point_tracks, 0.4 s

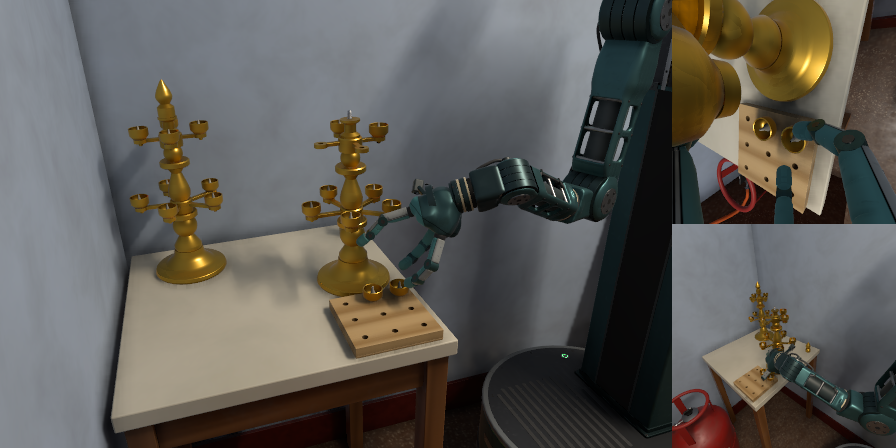R 117 72 953, -52 78 35, 84 54 5, 82, tips 0 -80 153, 17 10 152, -42 24 152. Base. Camera 1252, -3 -91 -41
0: (438.1, 210.4, 0.911)
1: (375.9, 247.3, 0.950)
2: (422.6, 277.3, 0.955)
3: (0.000, -0.080, 0.153)
4: (0.017, 0.010, 0.152)
5: (-0.042, 0.024, 0.152)
base: (0.000, 0.000, 0.000)

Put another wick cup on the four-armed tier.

0: (432.6, 209.6, 0.917)
1: (371.3, 247.2, 0.955)
2: (418.2, 277.9, 0.954)
